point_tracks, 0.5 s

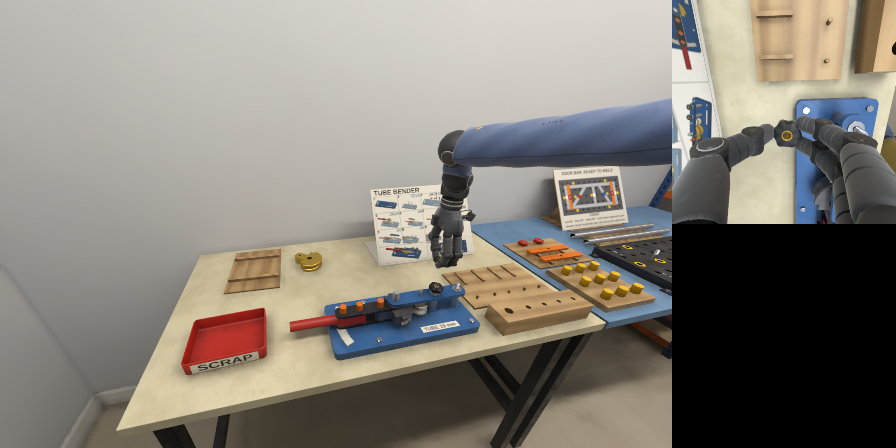R 336 109 814, 0 90 44, 12 44 -89, 26, tips 0 -23 176, 15 25 178, -15 25 178. Base. Camera 585, 0 -90 -44
0: (445.9, 223.5, 0.760)
1: (435.3, 252.8, 0.834)
2: (442.2, 260.7, 0.793)
3: (0.000, -0.023, 0.176)
4: (0.015, 0.025, 0.178)
5: (-0.015, 0.025, 0.178)
base: (0.000, 0.000, 0.000)

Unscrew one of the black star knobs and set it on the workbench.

0: (433.6, 239.1, 0.843)
1: (428.5, 265.9, 0.909)
2: (426.9, 270.6, 0.884)
3: (0.000, -0.011, 0.172)
4: (0.015, 0.016, 0.175)
5: (-0.015, 0.013, 0.174)
